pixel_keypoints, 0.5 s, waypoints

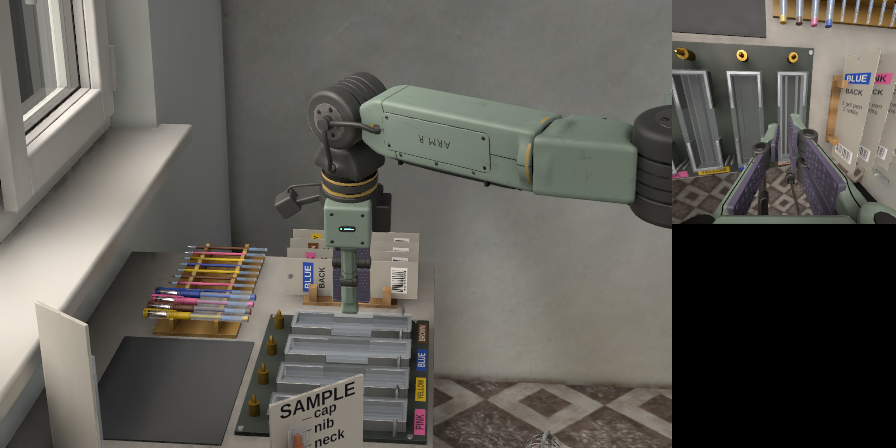R 18 85 1266, 1 84 54, 9 -54 84, 12. Base. Camera 633, 0 -92 -39

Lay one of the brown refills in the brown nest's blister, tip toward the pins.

R473406559473547544474534542
